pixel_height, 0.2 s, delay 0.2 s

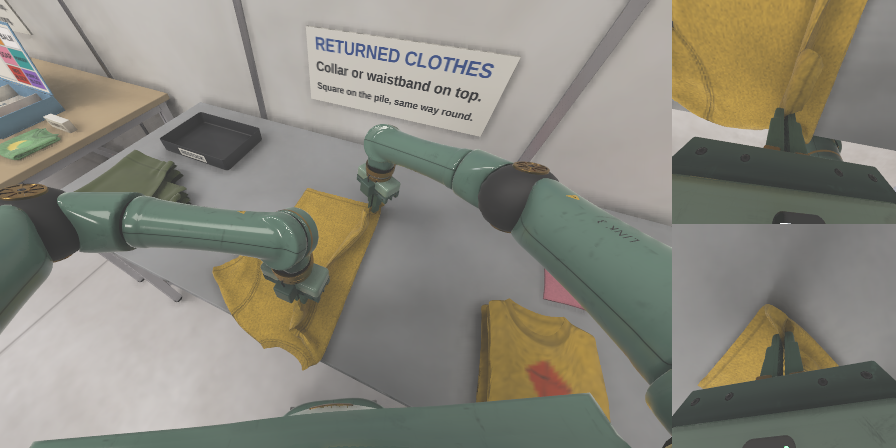R 107 535 481, 1 100 1, 58 0 -81, 5. L -71 504 205, 0 100 -1, 91 0 -41, 3. Base. Head -4 52. Camera 587, 0 79 62, 100 0 0

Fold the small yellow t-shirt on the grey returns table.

R377211034499525500501 L304303040500500500498 B500500500
